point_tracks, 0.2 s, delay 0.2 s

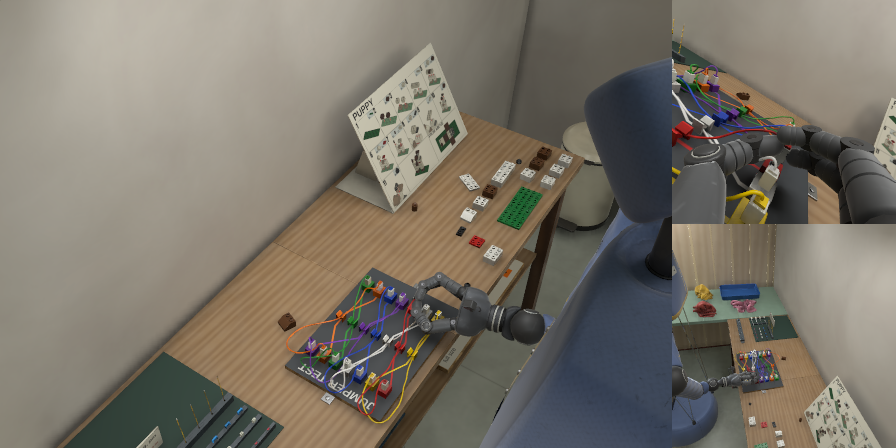R 181 169 1807, -91 -21 36, 33 -89 30, 0, tips 0 -12 160, 15 1 155, -15 13 161. Base. Camera 1445, -1 -72 -69
0: (464.0, 309.6, 1.764)
1: (412.3, 300.4, 1.804)
2: (415.0, 292.4, 1.810)
3: (0.000, -0.012, 0.160)
4: (0.015, 0.001, 0.155)
5: (-0.015, 0.013, 0.161)
base: (0.000, 0.000, 0.000)

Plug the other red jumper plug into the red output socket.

0: (462.6, 310.8, 1.768)
1: (411.1, 301.7, 1.808)
2: (413.7, 293.7, 1.814)
3: (0.000, 0.008, 0.145)
4: (0.015, -0.004, 0.152)
5: (-0.015, -0.008, 0.150)
